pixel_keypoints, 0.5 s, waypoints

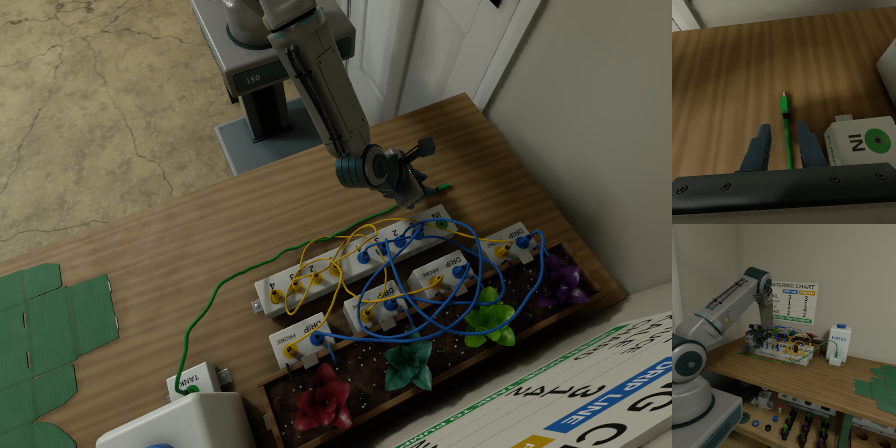R 189 -82 775, 66 6 75, 38 84 -39, 28. Camera 714, 0 -42 -91

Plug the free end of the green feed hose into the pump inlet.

R576426525597424522609450523
